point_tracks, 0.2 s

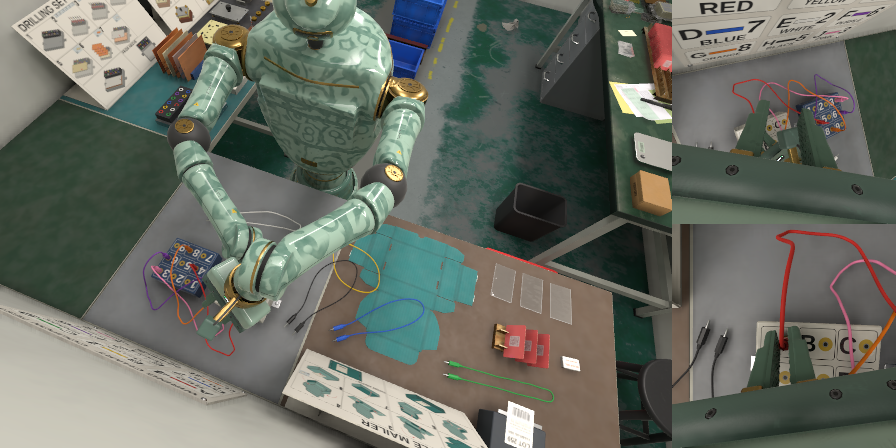R -218 205 774, -10 79 60, -99 -12 0, 11. L -223 161 572, -61 47 64, -58 -81 3, 31. Base. Camera 875, 6 -45 -89
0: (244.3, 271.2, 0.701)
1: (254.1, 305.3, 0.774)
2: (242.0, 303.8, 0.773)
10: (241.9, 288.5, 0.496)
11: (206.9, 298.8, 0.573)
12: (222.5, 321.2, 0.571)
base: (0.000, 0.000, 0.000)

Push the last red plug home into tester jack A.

0: (244.6, 270.4, 0.699)
1: (257.4, 305.0, 0.771)
2: (239.3, 302.8, 0.771)
10: (242.1, 288.0, 0.496)
11: (207.1, 298.3, 0.573)
12: (222.7, 320.8, 0.571)
